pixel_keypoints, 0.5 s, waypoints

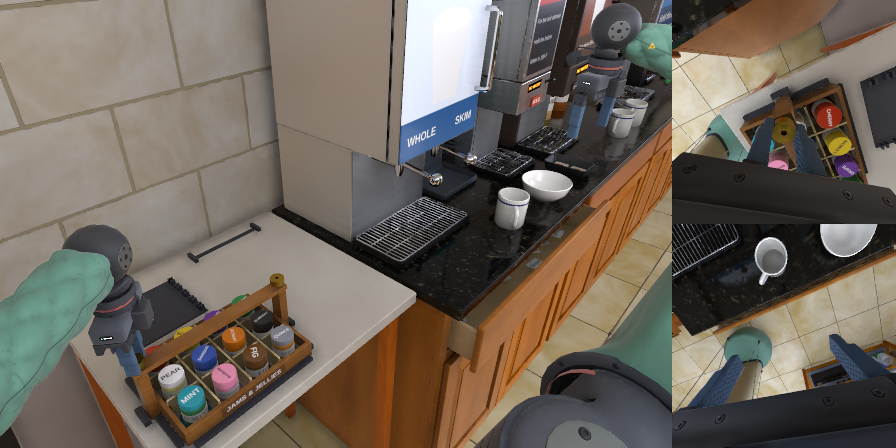R 566 -219 1057, 2 85 53, 82 -32 48, 110. L -325 220 761, 2 85 53, -12 -53 84, 26. Base. Camera 717, -2 -85 -53

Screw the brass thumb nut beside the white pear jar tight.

R764272500 L280618499305696481292705519 B500500500
